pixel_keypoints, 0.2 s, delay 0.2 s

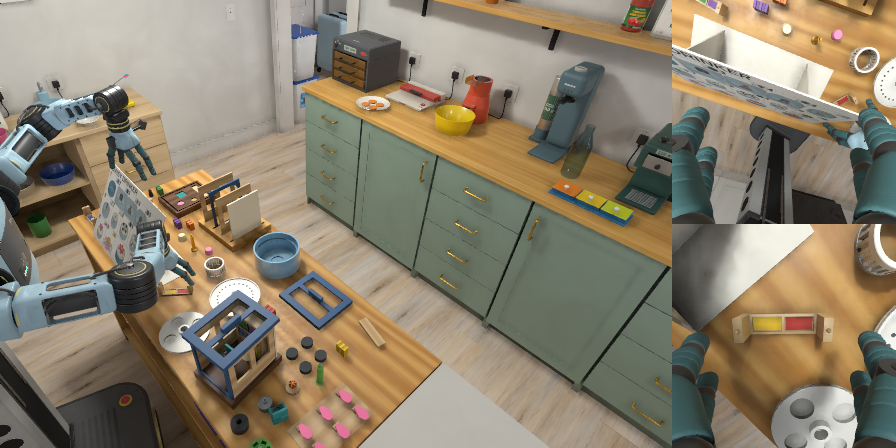R -529 174 1352, -5 68 74, 99 -4 10, 112, tips 19 -66 131, 19 66 131, -19 66 131, -19 -66 131. L -633 -174 1314, -4 77 63, 89 31 -33, 112, tips 19 66 131, 19 -66 131, -19 -66 131, -19 66 131. Base. Camera 1100, 4 -77 -63

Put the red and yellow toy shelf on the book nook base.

R327555513316590513357587513t500500500i500500500r500500500 L286363500313424500282407500 B500500500
